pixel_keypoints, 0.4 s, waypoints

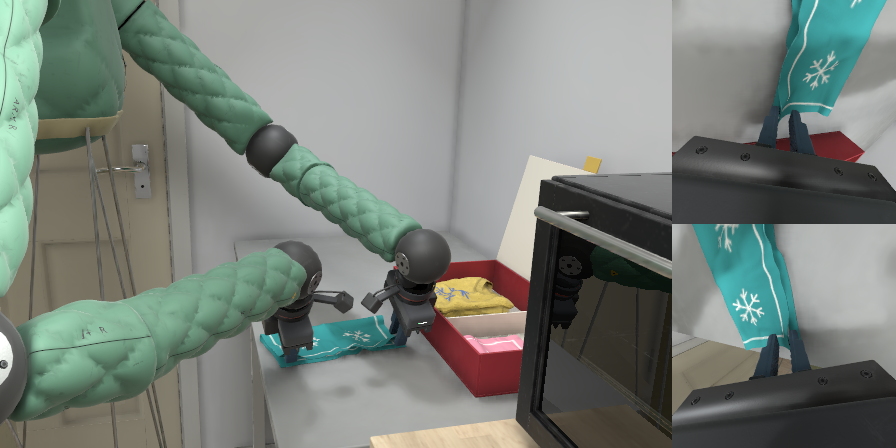R -80 217 1031, -7 71 70, 29 69 -67, 16. L 114 201 1099, -12 72 68, -28 -68 67, 16. Base. Camera 506, 1 -97 -26

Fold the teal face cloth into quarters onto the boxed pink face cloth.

R457622481453675482458702481 L578598482561651483568675483 B500500500
